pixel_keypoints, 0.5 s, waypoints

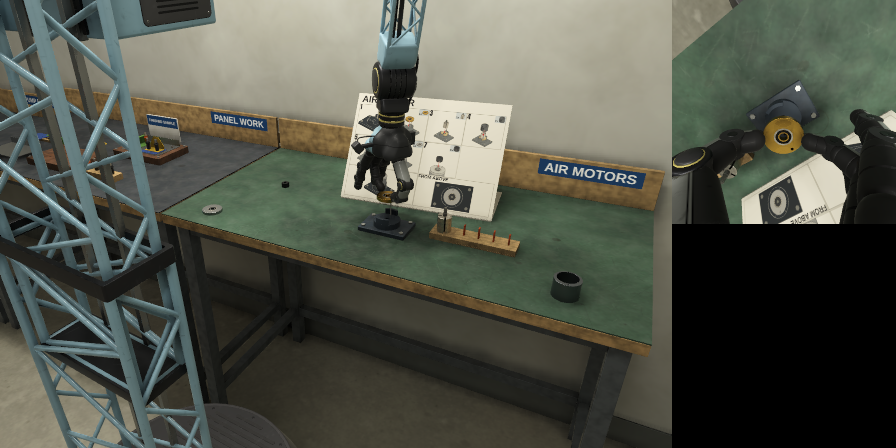R 127 -73 1266, 0 88 47, -44 -42 79, 44, tips 0 -35 159, 30 95 176, 0 32 161, -30 94 176. Camera 625, -2 -88 -47

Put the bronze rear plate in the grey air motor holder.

R553393505555467509545456500t500521489i500500500m500466480r500500500
